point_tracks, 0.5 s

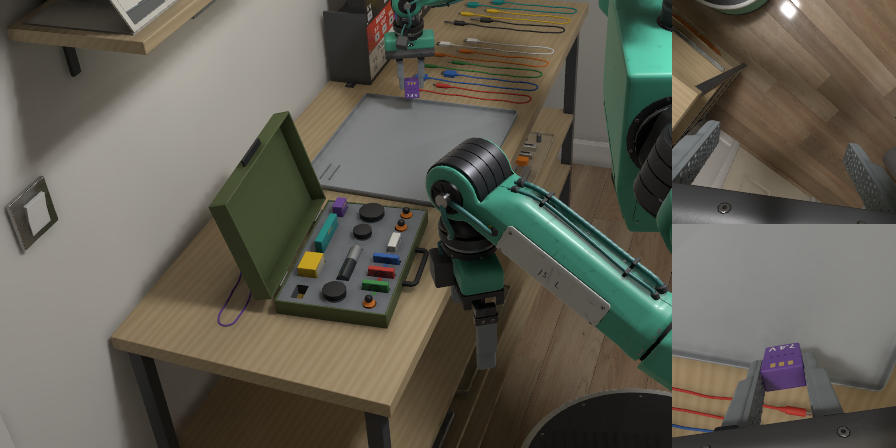R 175 -329 2189, 10 81 58, -99 6 8, 33. L 163 120 1128, 10 81 58, 14 57 -81, 110. Base. Camera 1118, -10 -80 -59
0: (407.9, 33.8, 2.119)
1: (421.9, 80.7, 2.187)
2: (399.1, 82.3, 2.191)
10: (469.3, 243.6, 1.058)
11: (486.2, 360.4, 1.075)
12: (458.0, 289.2, 1.180)
base: (0.000, 0.000, 0.000)

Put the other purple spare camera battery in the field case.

0: (387.1, 48.6, 1.991)
1: (395.3, 98.0, 2.062)
2: (386.4, 99.6, 2.060)
10: (468.8, 244.5, 1.057)
11: (485.8, 361.3, 1.075)
12: (457.6, 289.9, 1.180)
